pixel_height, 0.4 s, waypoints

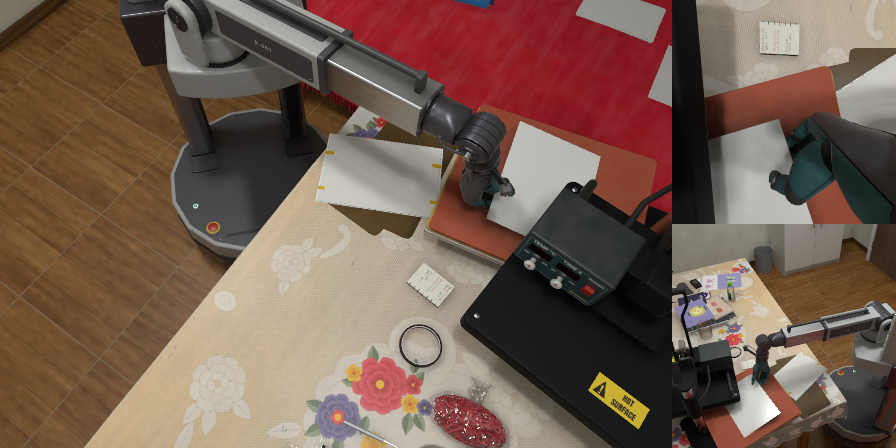R 355 902 525, 81 58 12, -58 81 -7, 26, tips 15 28 121, 21 70 124, 3 68 123, -12 65 119, -29 69 108. Camera 1014, 0 89 45, 100 0 0

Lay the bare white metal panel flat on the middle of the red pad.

R490196117499500503535t500483501i499525497m501517500r499522500l501519497
